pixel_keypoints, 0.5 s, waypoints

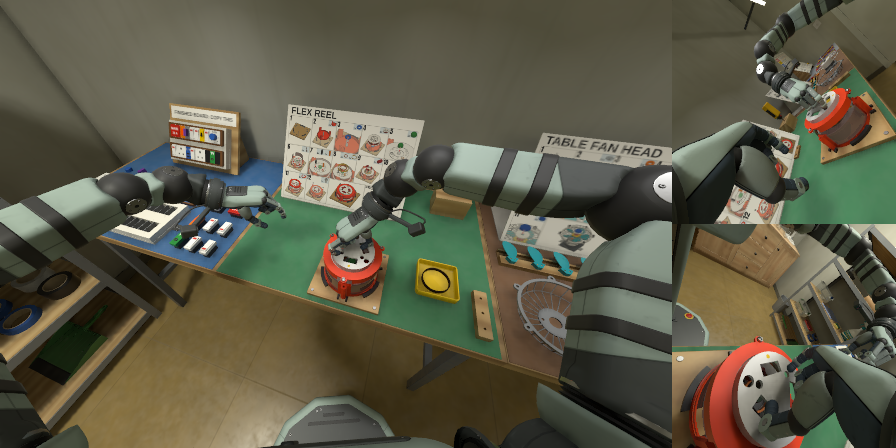R 36 64 520, 1 68 73, -96 21 -18, 30, tips 14 13 92, 12 72 93, 5 38 53, -9 36 47. L -147 -10 524, 41 55 72, -88 44 17, 24, tips 12 -14 104, 13 -65 105, 6 -36 63, -8 -34 55. Base. Camera 520, 0 -69 -72

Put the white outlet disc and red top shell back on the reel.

R516491513520542508506546513t499511496i502485497m500500500r500500500 L399441500431498499443487501t500499500i500501500m500500500r500500500 B500500500
